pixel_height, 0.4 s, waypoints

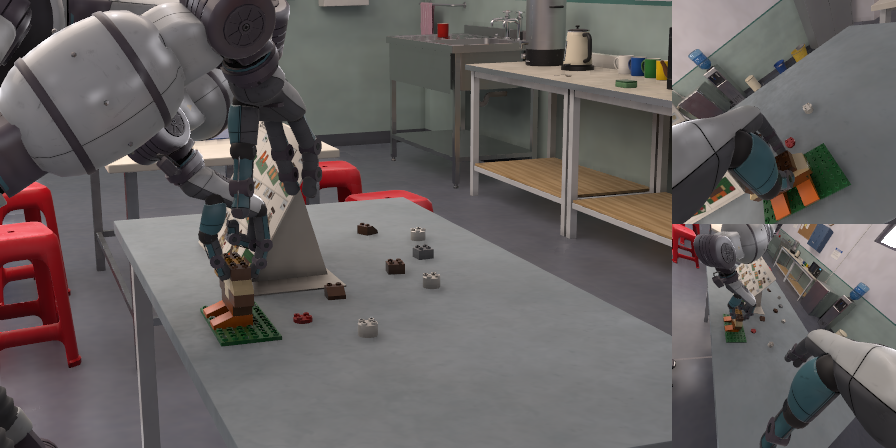R -84 259 1320, 1 100 0, 43 0 90, 119, tips 21 -14 152, 30 130 154, 6 130 155. L -164 455 1702, 1 100 0, -95 1 -30, 12, tips 21 -36 152, 24 -81 154, 9 -56 79. Base. Camera 554, 0 22 98, 100 2 0

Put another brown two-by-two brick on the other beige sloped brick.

R271192295500500500500t500500500i500500500m500500500 L237270094500500501488t500501500i501500500m500501500 B500500500
